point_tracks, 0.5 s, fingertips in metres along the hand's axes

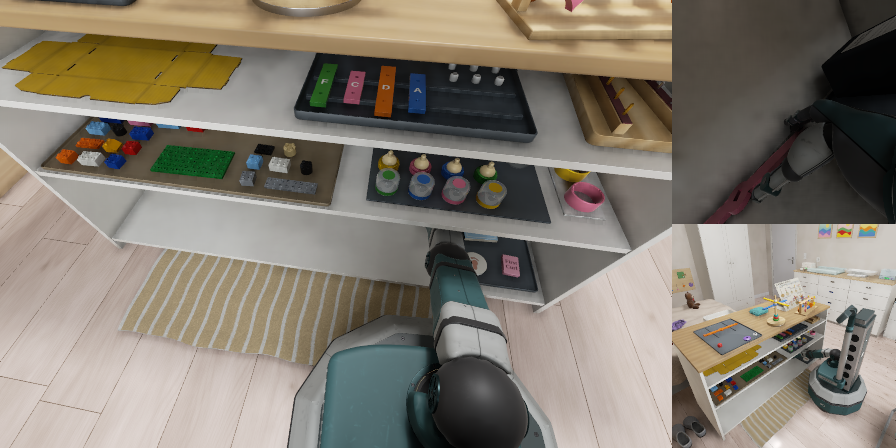R 357 -199 1184, -38 -59 71, 92 -31 24, 96, tips 15 -12 123, 21 106 124, 4 106 125. Base. Head 5 55. Camera 953, 0 -57 -82
0: (445.1, 188.0, 1.099)
1: (412.9, 176.6, 1.171)
2: (437.8, 168.6, 1.198)
3 thumb: (0.015, -0.012, 0.123)
4 index: (0.021, 0.106, 0.124)
5 middle: (0.004, 0.106, 0.125)
base: (0.000, 0.000, 0.000)
head: (0.089, 0.960)

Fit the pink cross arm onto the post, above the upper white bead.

0: (445.1, 187.9, 1.100)
1: (412.9, 176.9, 1.172)
2: (437.7, 169.0, 1.200)
5 middle: (0.004, 0.107, 0.125)
